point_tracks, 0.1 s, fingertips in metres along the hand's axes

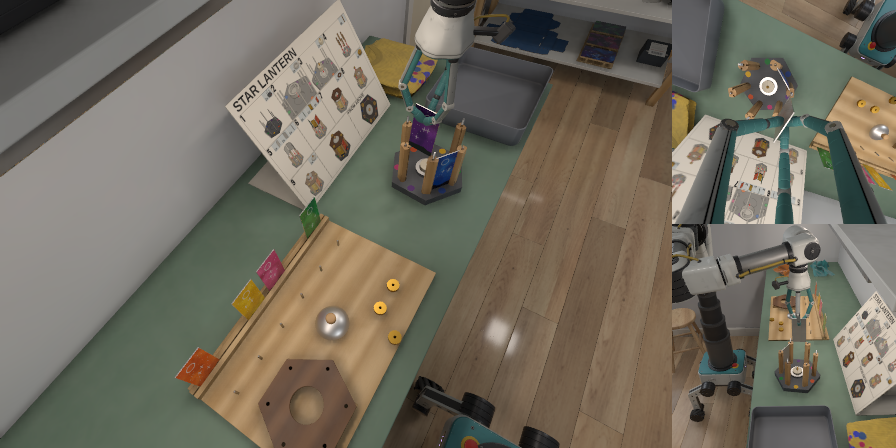R 169 -199 665, 4 50 87, -63 69 -36, 0, tips 0 -6 198, 3 3 198, -4 3 198. Base. Camera 706, -8 -52 -85
0: (438.9, 58.7, 0.561)
1: (428.3, 113.2, 0.669)
2: (422.5, 119.4, 0.661)
3 thumb: (0.000, -0.006, 0.198)
4 index: (0.003, 0.003, 0.198)
5 middle: (-0.004, 0.003, 0.198)
base: (0.000, 0.000, 0.000)

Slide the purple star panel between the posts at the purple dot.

0: (437.6, 60.3, 0.565)
1: (433.0, 108.0, 0.680)
2: (415.5, 127.2, 0.657)
3 thumb: (0.000, 0.019, 0.187)
4 index: (-0.028, -0.016, 0.180)
5 middle: (0.027, -0.016, 0.180)
